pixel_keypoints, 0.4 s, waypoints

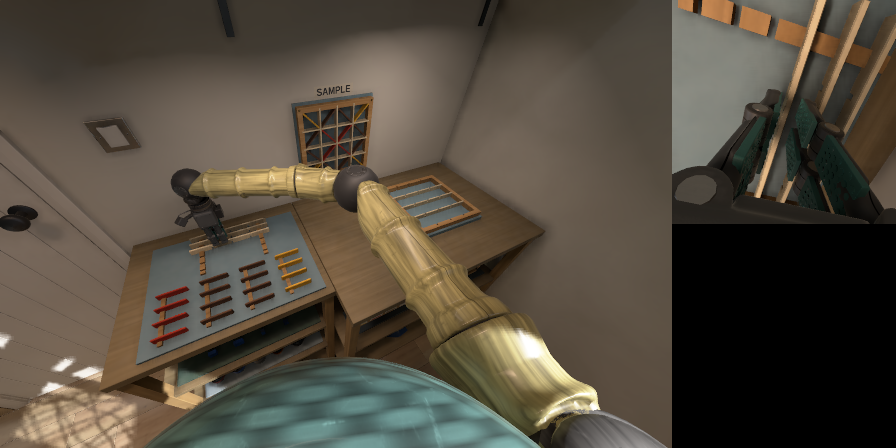R -421 49 806, 0 71 70, -42 -64 65, 17. Base. Camera 1454, 0 -71 -70

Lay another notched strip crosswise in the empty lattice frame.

R371487514 B500500500
